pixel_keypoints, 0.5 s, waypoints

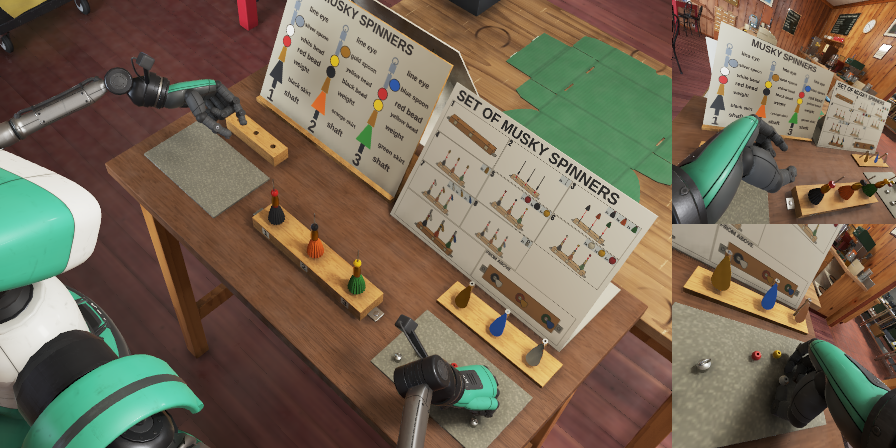R 217 300 1254, 0 60 80, 95 -26 20, 11, tips 18 28 106, 17 65 107, 7 43 74, -10 40 66, -22 39 59. L -195 -187 1398, 67 73 8, -62 62 -47, 14, tips 15 -27 124, 15 -68 126, 6 -43 74, -10 -40 66, -21 -39 60. Base. Camera 1181, 1 -60 -80

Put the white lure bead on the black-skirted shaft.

R637715500620765501632758500t500505500i501493500m500500500r500500500l500500500 L353281500392358501402345499t500500500i500501500m500500500r500500500l500500500 B500500500
